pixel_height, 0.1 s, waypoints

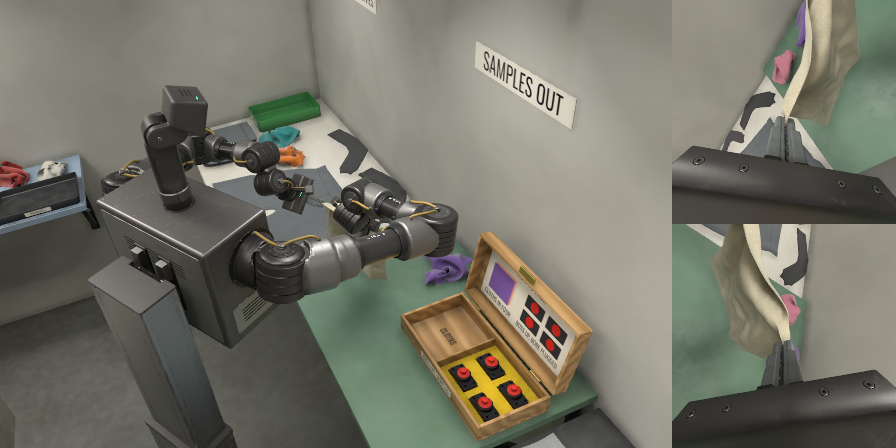R 3 1097 1394, 26 69 67, 47 -70 54, 2. L -155 1093 1520, 59 70 41, -41 70 -59, 2. Base. Camera 1376, -6 61 79, 100 9 0

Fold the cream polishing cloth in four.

R372224280500500500498 L318202283500500500499 B500500500
